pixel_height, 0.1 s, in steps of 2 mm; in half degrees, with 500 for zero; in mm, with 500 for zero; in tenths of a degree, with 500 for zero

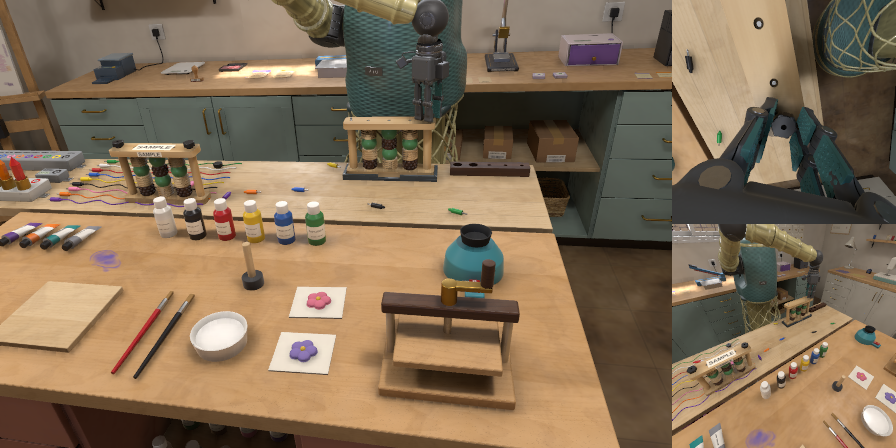R 208 442 1282, 0 100 0, 66 0 75, 27. Base. Camera 1467, -4 51 86, 100 7 0

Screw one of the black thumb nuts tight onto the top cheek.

R427111513500528500473 B500500500
